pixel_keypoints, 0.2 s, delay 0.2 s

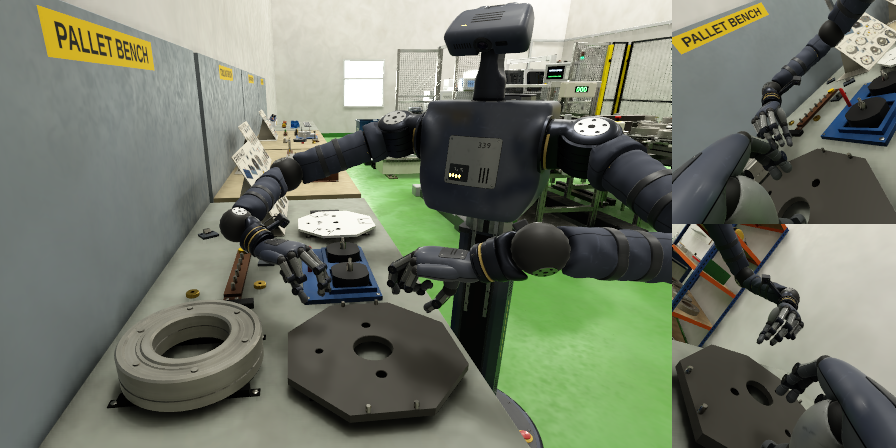R -45 131 768, 46 89 -8, 63 -38 -68, 49, tips 15 15 124, 24 79 125, 6 79 125, -10 40 66, -22 39 59. L 135 124 688, -34 77 55, 82 52 -23, 45, tips 15 -17 124, 24 -77 125, 6 -77 125, -10 -40 66, -21 -39 59. Base. Camera 463, 0 -95 -32

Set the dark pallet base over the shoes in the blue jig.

R448517500466606500487592500t500500500i500500499m500500500r500500500l500500500 L657590361624685379589633390t500503500i500498500m500498500r500500500l500500499 B500500500
